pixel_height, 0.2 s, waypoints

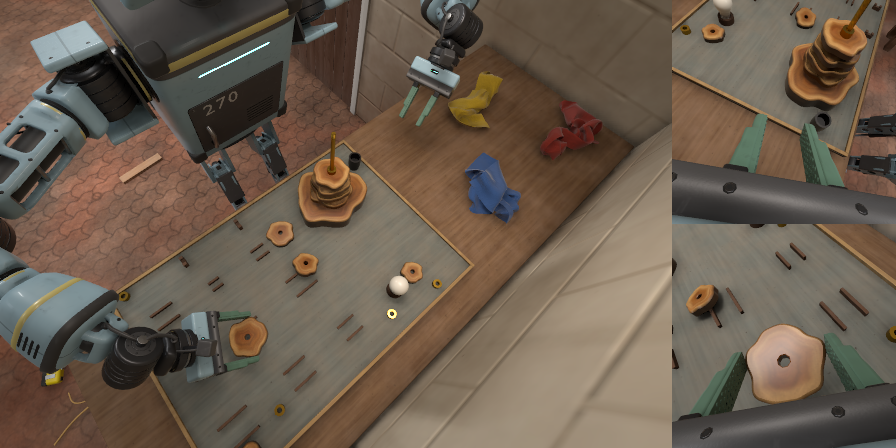R -155 694 51, 68 71 20, 29 -1 -96, 80. L 210 592 555, -40 70 -59, -83 0 56, 36. Base. Camera 794, 4 91 41, 100 -4 0

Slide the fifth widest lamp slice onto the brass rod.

R255314129500497500490 L411116203 B500500500
